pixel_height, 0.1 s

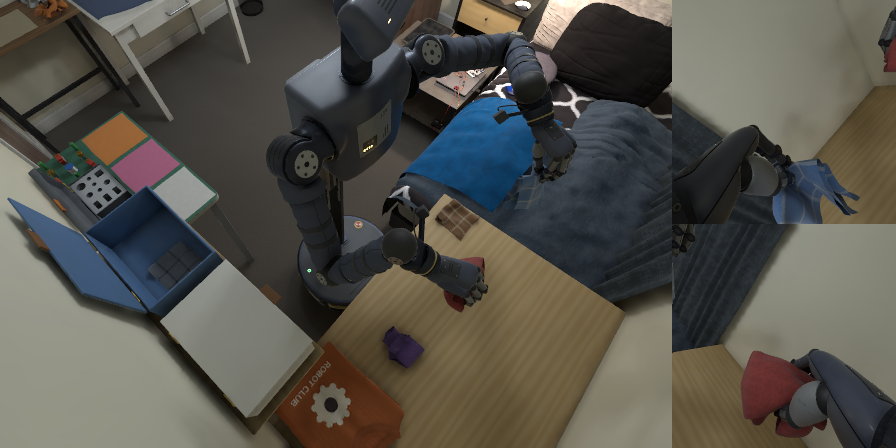R 274 809 232, 36 93 -12, 87 -38 -31, 18, tips 14 31 125, 21 65 125, 4 64 125, -13 59 122, -28 61 110. L 503 773 505, 16 94 -30, -45 34 82, 0, tips 15 -37 126, 23 -51 126, 5 -53 127, -12 -45 121, -27 -49 109. Base. Camera 1310, -3 90 44, 100 3 0

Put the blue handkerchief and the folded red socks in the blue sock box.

R464285501500500500497t500502500i500498500m500499499r500500500l500500500 L543175537t505461480i496521490m500513493r500501499l499499500 B493500498
